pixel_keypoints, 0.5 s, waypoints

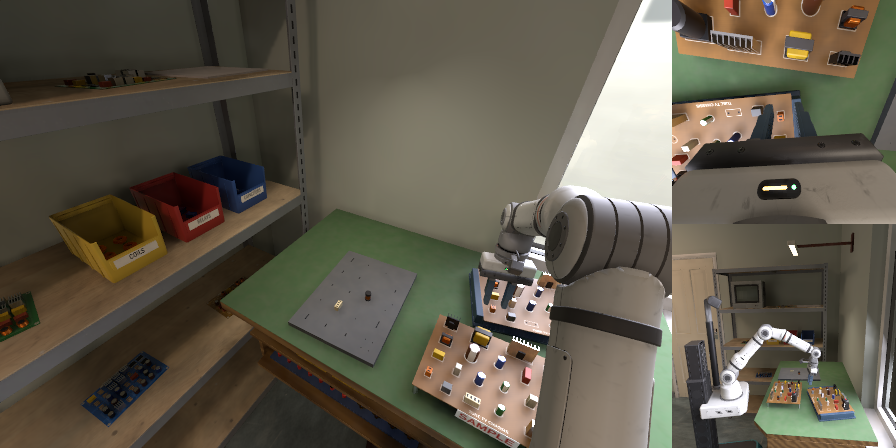R 406 196 738, -5 92 38, -94 -17 28, 30. Base. Camera 659, 0 -84 -54

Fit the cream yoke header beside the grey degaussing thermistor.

R585545518587606527568598532 B500500500
